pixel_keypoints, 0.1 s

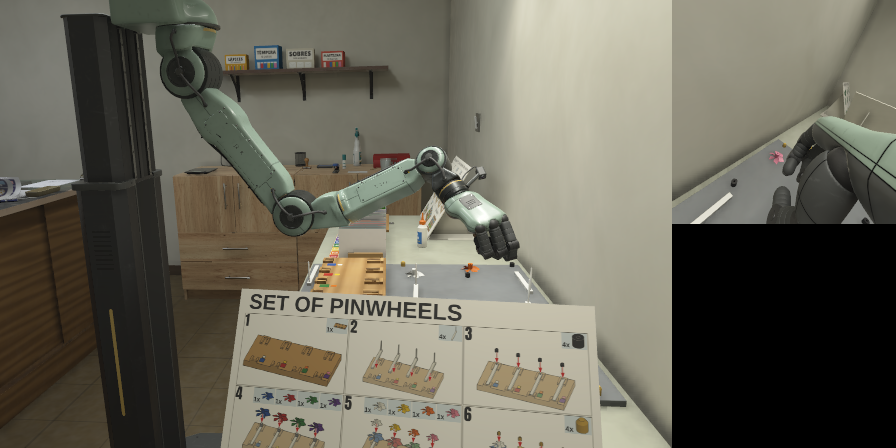R 349 78 1115, 36 92 14, 23 6 -97, 8, tips 22 37 129, 24 75 130, 8 52 89, -13 48 80. Base. Camera 498, -2 -97 -22

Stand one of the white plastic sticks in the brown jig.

R651482537667555537672558544t500500500i500500500m500501500r500500500 B500500500
